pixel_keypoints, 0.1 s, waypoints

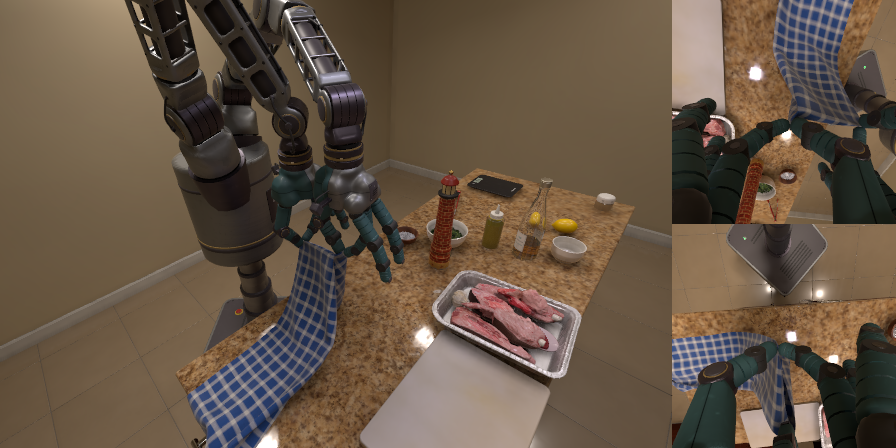R -90 33 948, 4 78 62, 75 -43 50, 0, tips 0 -27 231, 37 136 228, 0 2 233, -37 124 233. L 29 62 818, 5 83 55, -84 -26 48, 0, tips 0 26 230, 37 -124 232, 0 -2 232, -37 -124 232. Camera 1679, -6 -84 -53

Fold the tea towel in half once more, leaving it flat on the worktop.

R480482590484529582486527577t500515494i500506496m500478488r500499500 L525494599522546591529550592t500486495i500500500m500520489r500500500
